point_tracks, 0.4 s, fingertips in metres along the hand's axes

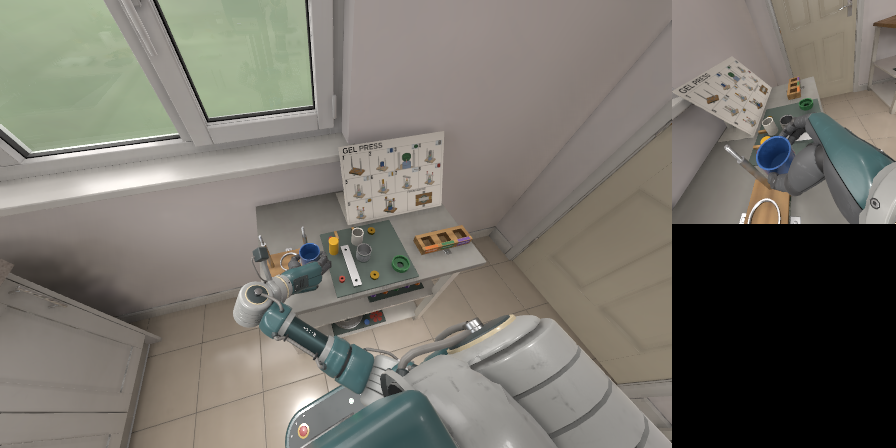R -76 96 672, -4 -28 96, 100 -3 4, 52, tips 15 14 124, 23 82 125, 6 80 125, -10 42 56, -22 41 51. Base. Head -26 51. Camera 736, 0 -63 -78
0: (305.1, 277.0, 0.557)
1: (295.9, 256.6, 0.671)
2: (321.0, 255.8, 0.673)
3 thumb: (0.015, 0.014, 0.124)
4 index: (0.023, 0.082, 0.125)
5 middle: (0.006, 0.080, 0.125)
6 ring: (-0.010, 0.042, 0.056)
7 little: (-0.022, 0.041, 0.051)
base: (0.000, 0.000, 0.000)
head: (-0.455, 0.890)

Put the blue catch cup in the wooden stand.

0: (285.1, 275.9, 0.608)
1: (279.2, 257.6, 0.720)
2: (297.8, 255.6, 0.725)
3 thumb: (0.016, 0.031, 0.121)
4 index: (0.023, 0.073, 0.125)
5 middle: (0.006, 0.073, 0.123)
6 ring: (-0.011, 0.042, 0.057)
7 little: (-0.021, 0.041, 0.051)
head: (-0.454, 0.890)
